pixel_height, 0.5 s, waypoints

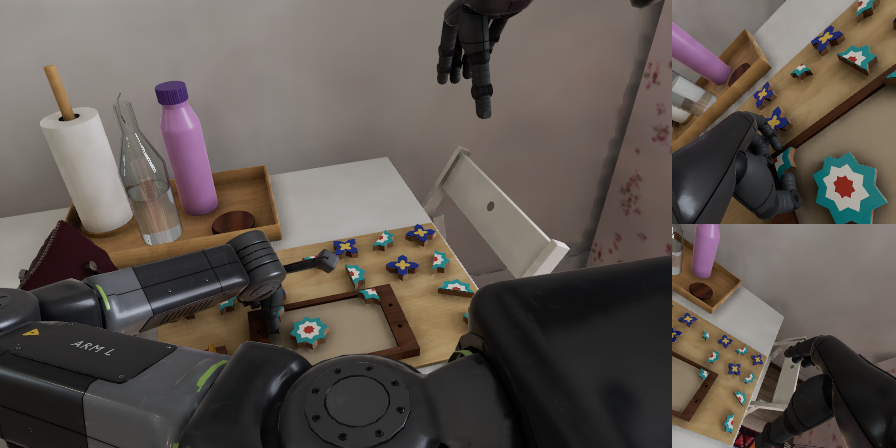R 139 212 570, 0 100 0, -15 0 99, 96, tips 15 -12 123, 21 106 124, 4 106 125, -13 107 122, -28 104 102. L -141 597 593, -2 100 -2, 19 -2 -98, 17, tips 17 -25 107, 17 -71 107, 6 -44 71, -10 -41 62, -22 -40 56. Base. Camera 621, -3 57 82, 100 6 0

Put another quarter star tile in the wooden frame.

L260299043500493500499t500500500i500501500m500500503r500500503l501500503
